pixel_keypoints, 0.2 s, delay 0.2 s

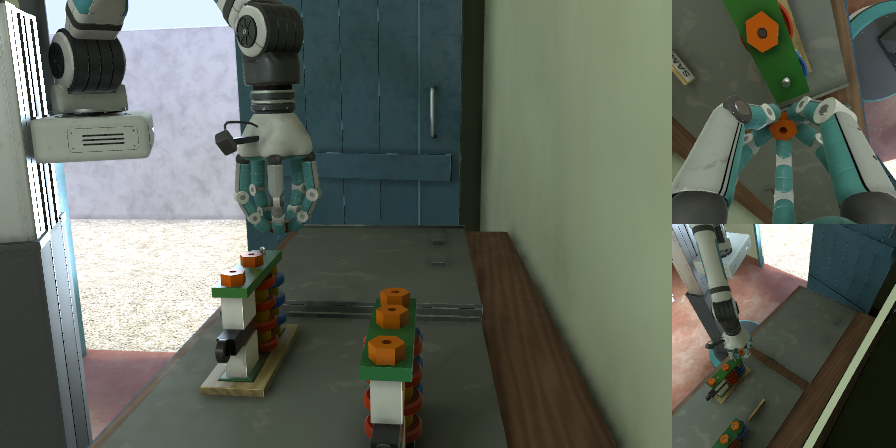R -79 -4 869, 3 98 22, -6 -22 97, 23, tips 0 -19 146, 18 -6 146, 12 16 146, -12 16 146, -18 -6 146. Base. Camera 358, -3 -98 -22

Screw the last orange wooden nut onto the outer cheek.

R425349472432485482426480464t500507496i488504494m494489493r507490494l511504494 B500500500
